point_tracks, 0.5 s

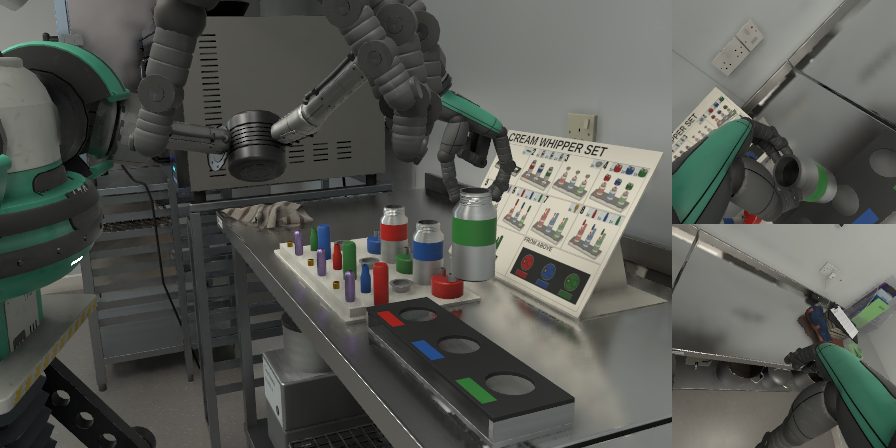R -27 -42 285, 3 97 24, 99 1 -14, 96, tips 15 -12 123, 21 106 124, 4 106 125, -13 107 122, -28 104 102. L 182 -43 843, 3 97 25, -99 7 -15, 36, tips 15 -21 124, 24 -72 125, 6 -71 125, -10 -43 56, -22 -42 51. Base. Camera 426, -3 -97 -25
0: (260.6, -174.0, 0.256)
1: (151.0, 129.7, 0.293)
2: (406.2, 126.6, 0.278)
3: (0.015, -0.012, 0.123)
4: (0.021, 0.106, 0.124)
5: (0.004, 0.106, 0.125)
6: (-0.013, 0.107, 0.122)
7: (-0.028, 0.104, 0.102)
10: (476.2, 97.3, 0.814)
11: (453.4, 191.4, 0.839)
12: (493.8, 188.9, 0.848)
13: (0.015, -0.021, 0.124)
14: (0.024, -0.072, 0.125)
15: (0.006, -0.071, 0.125)
16: (-0.010, -0.043, 0.056)
17: (-0.022, -0.042, 0.051)
base: (0.000, 0.000, 0.000)

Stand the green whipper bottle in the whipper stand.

0: (259.9, -175.1, 0.256)
1: (150.5, 128.9, 0.293)
2: (405.7, 125.7, 0.278)
10: (512.0, 131.4, 0.721)
11: (490.7, 235.2, 0.750)
12: (525.2, 233.7, 0.752)
13: (0.019, -0.056, 0.112)
14: (0.022, -0.053, 0.120)
15: (0.005, -0.054, 0.119)
17: (-0.021, -0.041, 0.051)
